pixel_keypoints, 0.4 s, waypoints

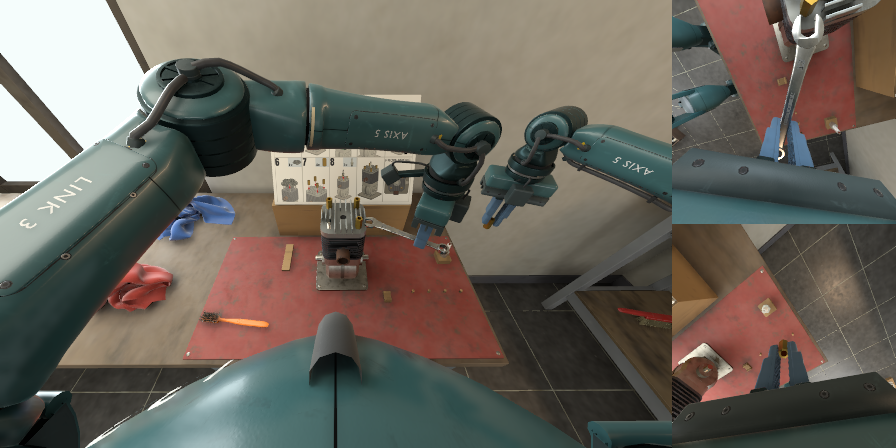R 361 -12 519, 0 70 72, 93 26 -25, 12. L 169 28 439, 1 69 72, 50 -63 60, 12. Base. Head 0 46. Camera 592, 0 -70 -72

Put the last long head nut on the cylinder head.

R685423496649488494659491500 L604447498585515491583525507 B500500500
